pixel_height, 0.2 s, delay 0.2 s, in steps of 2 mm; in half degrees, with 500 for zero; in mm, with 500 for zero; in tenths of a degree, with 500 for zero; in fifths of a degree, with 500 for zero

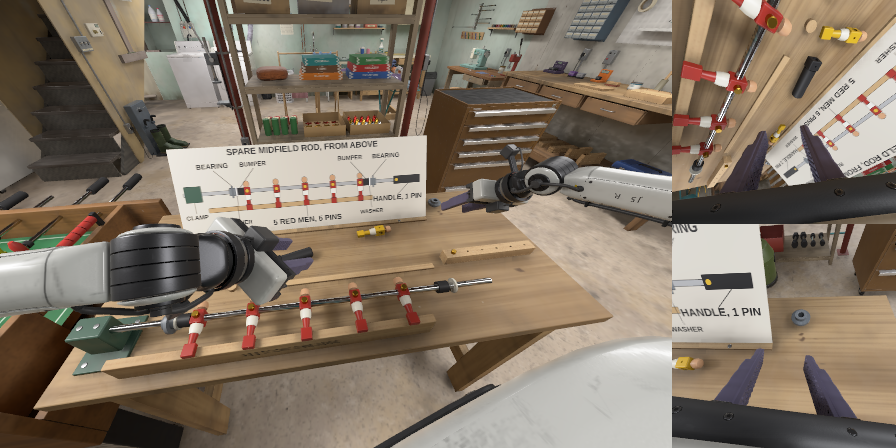R 364 417 541, -18 77 62, 98 18 7, 61. L -81 342 293, 30 70 65, -74 -26 62, 50. Base. Head -22 42. Camera 1357, 0 67 74, 100 0 0

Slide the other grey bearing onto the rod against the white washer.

R447195460514494482500 L295253507 B500500500 E501500
